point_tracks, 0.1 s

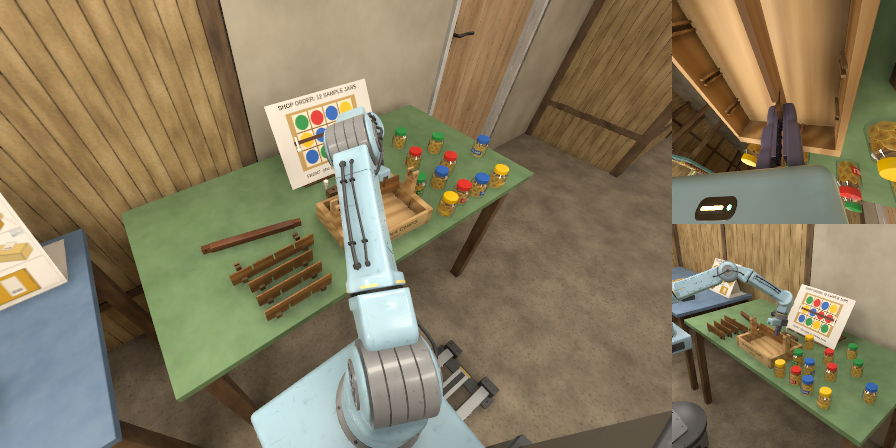R 119 -119 987, 14 82 56, -51 -42 75, 3. Base. Camera 752, 0 -67 -75
0: (368.1, 152.5, 0.921)
1: (373.0, 188.1, 0.979)
2: (368.8, 185.8, 0.996)
base: (0.000, 0.000, 0.000)

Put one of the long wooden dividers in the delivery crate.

0: (368.0, 154.1, 0.925)
1: (372.5, 189.3, 0.984)
2: (369.0, 187.3, 0.999)
